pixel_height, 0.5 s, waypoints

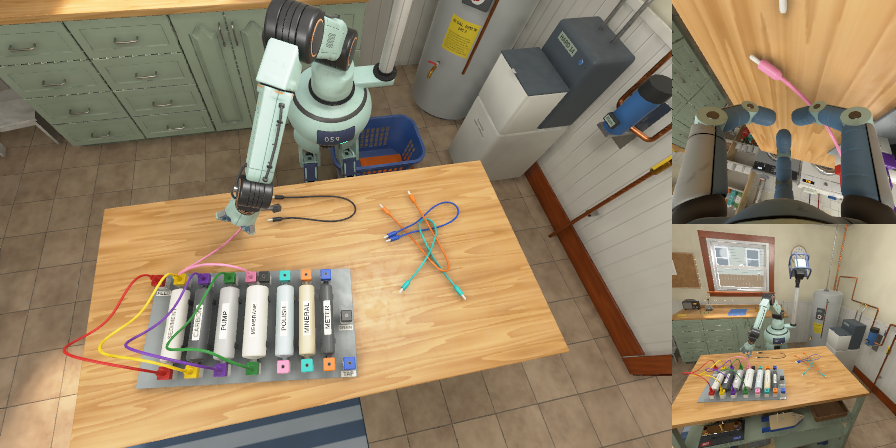R -258 867 434, -39 91 17, -33 4 -94, 20, tips 0 -18 132, 16 9 133, -16 9 132. Base. Camera 937, 4 90 44, 100 -4 0

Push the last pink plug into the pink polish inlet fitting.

R234215065479559492501t500501500i500500500m500500500
